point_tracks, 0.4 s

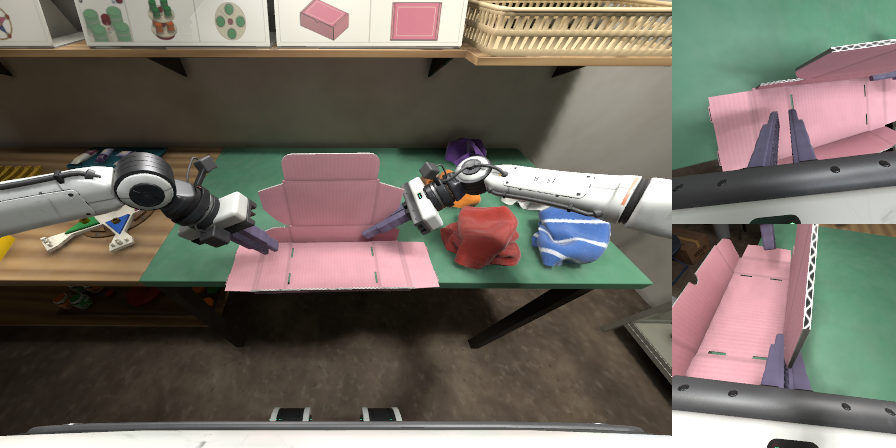R 81 20 569, -77 45 46, -2 -73 69, 2. L -154 52 514, 39 42 82, 91 -29 -29, 16. Base. Head 0 49. Camera 1280, 0 -66 -75
0: (410.5, 208.1, 0.514)
1: (367.5, 234.2, 0.561)
2: (366.5, 227.6, 0.576)
10: (226.4, 223.7, 0.416)
11: (274.1, 243.6, 0.508)
12: (261.3, 247.7, 0.519)
base: (0.000, 0.000, 0.000)
head: (-0.001, 0.848)

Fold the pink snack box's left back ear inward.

0: (410.6, 209.3, 0.515)
1: (367.7, 235.0, 0.563)
2: (366.7, 228.7, 0.578)
10: (213.0, 215.2, 0.472)
11: (261.6, 231.9, 0.559)
12: (256.2, 235.0, 0.567)
